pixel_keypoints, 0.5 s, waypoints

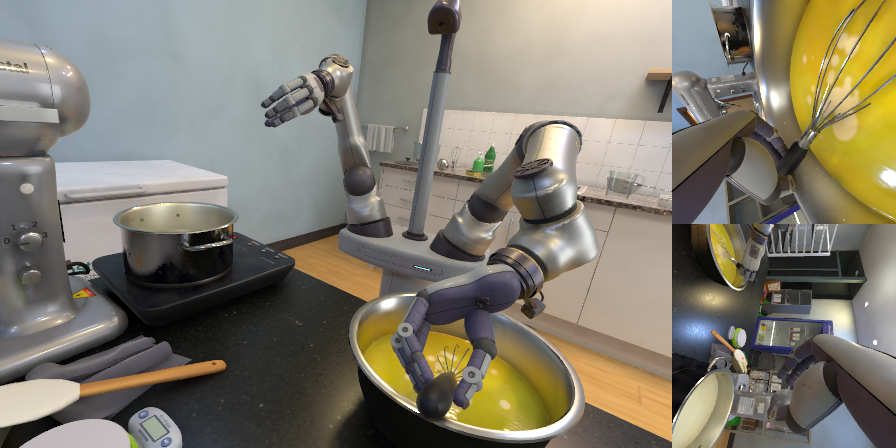R -130 -217 708, -81 56 -18, 31 14 -94, 39, tips 16 24 137, 25 79 138, 6 79 138, -14 80 134. L 112 174 360, -32 71 -62, 92 7 -39, 21, tips 15 -33 136, 24 -69 138, 6 -72 138, -13 -66 133. Camera 1171, 9 -95 -29

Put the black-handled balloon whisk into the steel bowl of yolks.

R484300499435346496439341505t501500500i500500500m500499500r500500500 L616604499630756495581737505t499506500i500494500m500494500r500495500
